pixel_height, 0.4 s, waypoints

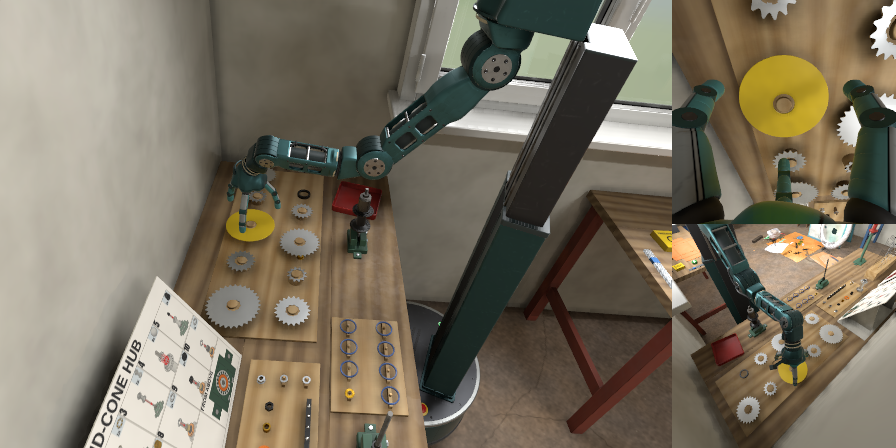R -163 825 972, 0 100 0, 80 0 -60, 147, tips 0 -82 153, 71 41 153, -71 41 153. Base. Camera 914, 7 66 75, 99 -11 0

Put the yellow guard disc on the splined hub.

R249220045500499499501t500500500i500500500m500500500 B500500500
